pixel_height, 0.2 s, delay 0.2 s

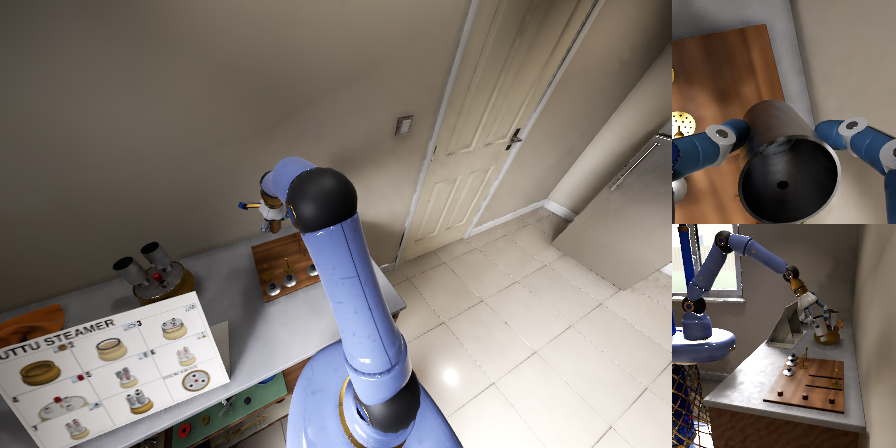R -232 540 613, -28 85 44, 35 -33 88, 50, tips 0 -34 146, 27 16 146, -29 16 146. Base. Camera 785, 0 68 73, 100 0 0

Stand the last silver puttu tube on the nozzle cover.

R271217245500500500485t500520493i478485490m524485489 B501550499
